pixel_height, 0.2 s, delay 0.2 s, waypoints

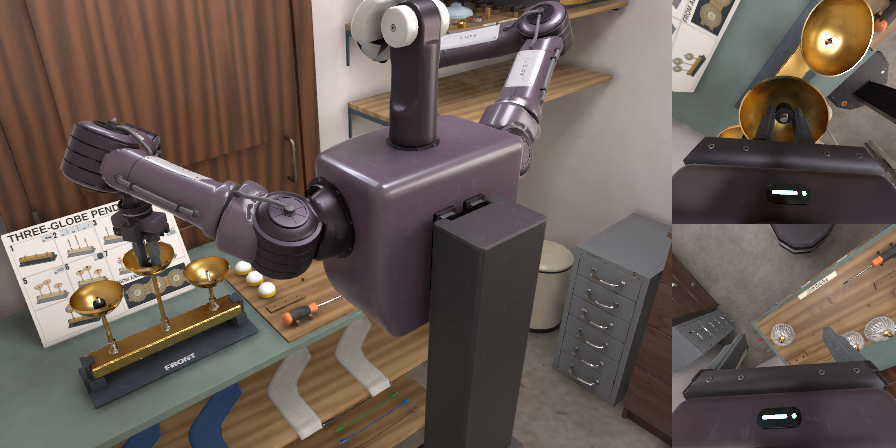R 191 569 1305, 6 100 -4, -99 6 -12, 110. L -445 665 1038, 0 100 0, 95 0 -31, 24. Base. Camera 933, -2 49 87, 100 4 0

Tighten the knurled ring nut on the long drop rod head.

R419162364 L149261268500554500513 B500500500
